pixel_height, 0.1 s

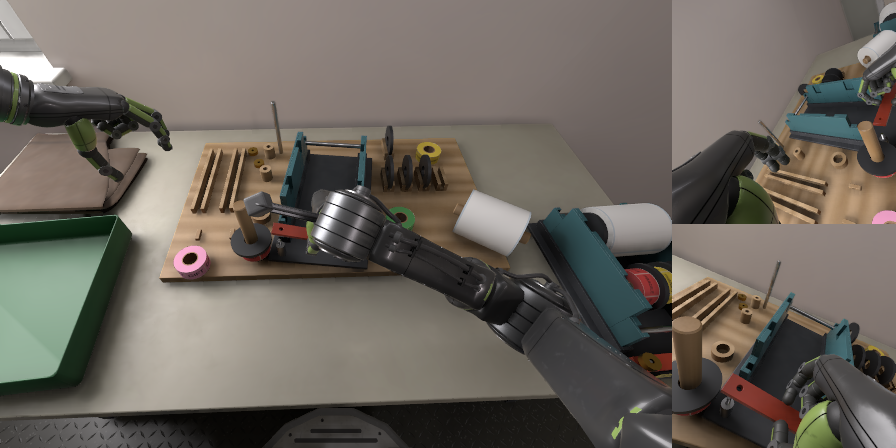R -38 456 332, -25 97 6, 11 -3 99, 8, tips 18 30 107, 19 63 108, 6 45 63, -10 43 56, -22 42 51. L -304 326 389, 19 98 6, -69 17 -71, 68, tips 15 -5 124, 24 -88 125, 6 -89 126, -10 -40 66, -22 -39 60. Base. Head 0 52. Camera 545, 0 78 62, 100 0 0

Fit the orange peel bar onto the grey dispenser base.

R308236087500499500492t500507497i501493496m500500500r500500500l500500500 L138156220500500500499t500500500i500500500m500499500r500500500l500500500 B500500500
